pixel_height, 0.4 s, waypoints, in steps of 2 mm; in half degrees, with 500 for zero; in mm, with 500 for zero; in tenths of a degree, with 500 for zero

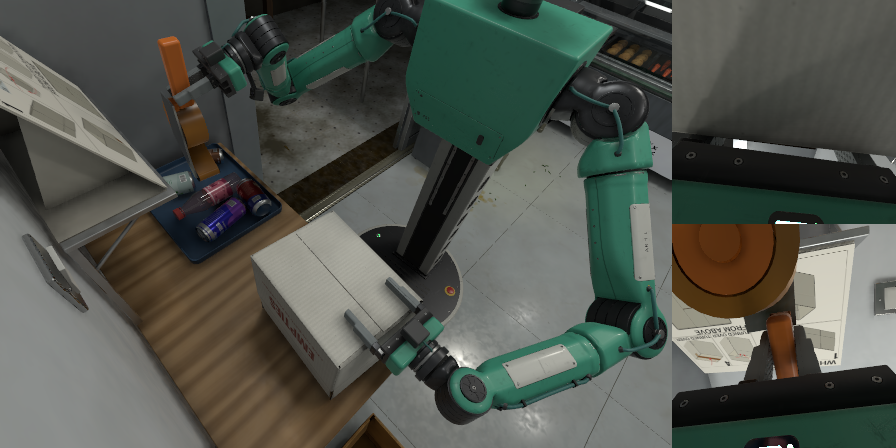R -269 417 611, -76 27 -59, 62 4 -78, 22. L 117 593 280, -64 2 76, -76 0 -65, 94. Base. Camera 1667, 7 79 60, 100 -9 0

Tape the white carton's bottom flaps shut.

R176093625500500500478 L357298531498500499499 B488518501
